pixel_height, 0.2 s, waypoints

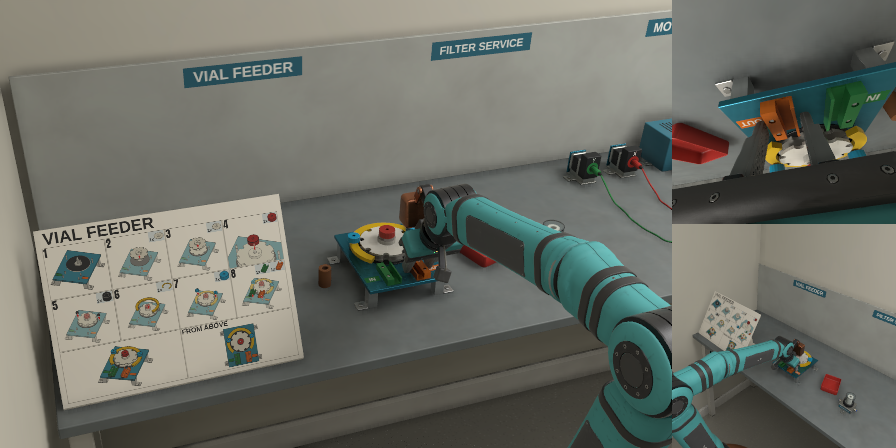R 182 943 1367, -17 86 49, -94 0 -33, 37. Camera 1012, 1 53 85, 100 -2 0

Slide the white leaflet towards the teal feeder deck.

R417255088500500500500
